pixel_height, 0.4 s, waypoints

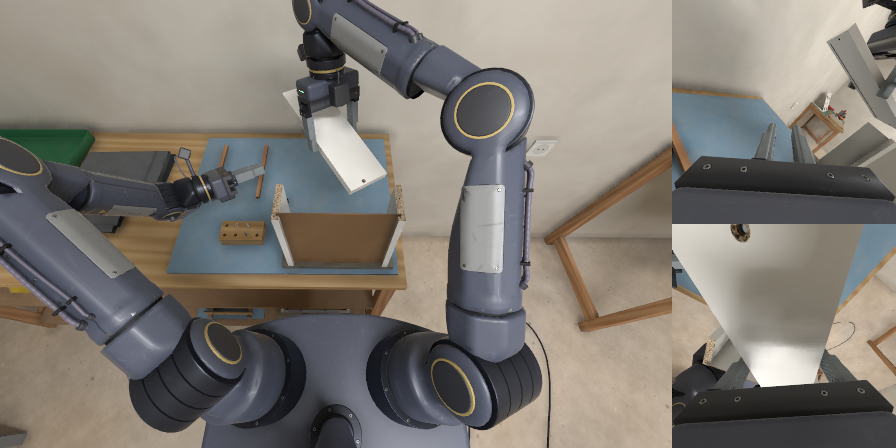R -6 427 456, 8 96 -28, 82 10 57, 90. L -199 563 485, 85 12 52, 50 -52 -69, 21. Base. Head 0 60. Camera 747, 0 87 50, 100 0 0

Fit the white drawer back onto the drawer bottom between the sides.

R333147316494552500490 L253181163460470513500 B500500500
